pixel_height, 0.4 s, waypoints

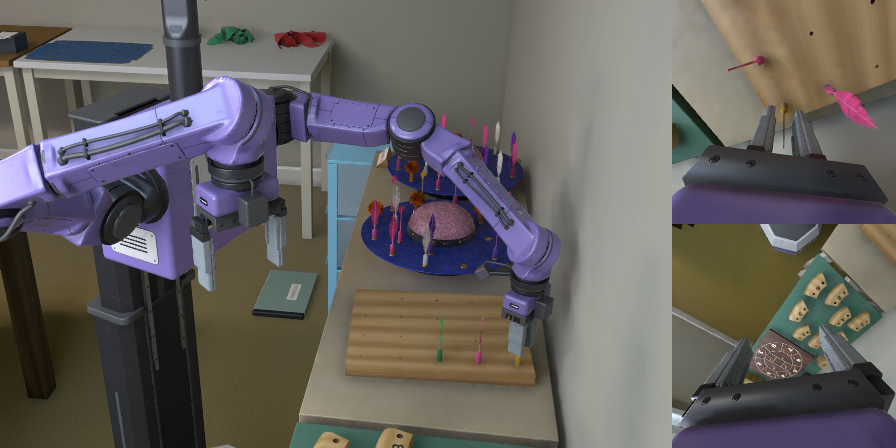R -121 526 911, 0 100 0, 79 0 61, 94. L 352 890 1251, 0 100 0, 65 0 76, 26. Base. Camera 965, 0 45 89, 100 0 0

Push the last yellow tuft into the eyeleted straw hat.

R241265439500500500500 L519347065500502500501 B500500499
